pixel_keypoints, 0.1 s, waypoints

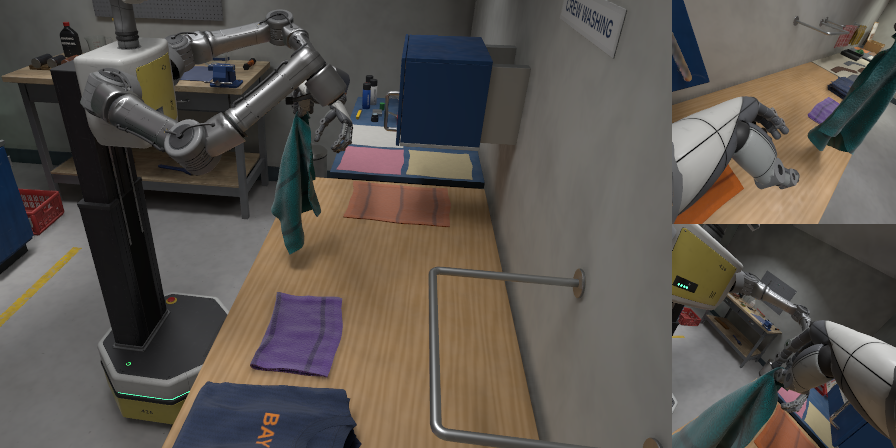R -95 -308 1435, -15 50 85, -25 -85 46, 0, tips 18 48 133, 30 61 136, 6 61 137, -11 53 131. L -32 -267 1701, -53 85 -2, -76 -46 45, 60, tips 12 -13 134, 25 -89 135, 7 -89 135, -12 -89 131. Base. Camera 1749, 1 -86 -51

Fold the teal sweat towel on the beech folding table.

R468285499464337499462329499t503525486i492481492m500488494r500502500 L513351455477381449497404446t500500500i500500500m500500500r500500500 B500500500
